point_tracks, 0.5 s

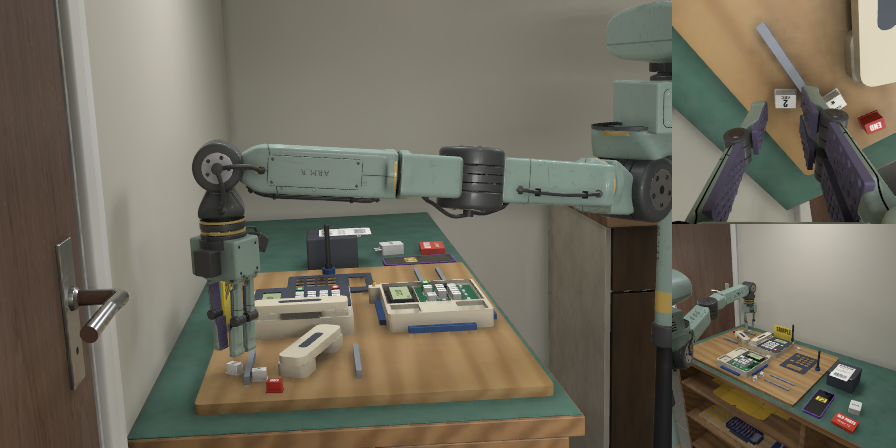R -148 162 1210, 5 98 18, 82 6 -56, 28. Base. Camera 436, -5 -98 -18
0: (224.1, 254.5, 1.189)
1: (217.8, 335.1, 1.224)
2: (243.4, 339.7, 1.197)
base: (0.000, 0.000, 0.000)

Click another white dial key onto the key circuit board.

0: (225.5, 270.8, 1.192)
1: (219.0, 350.8, 1.226)
2: (244.8, 355.6, 1.200)
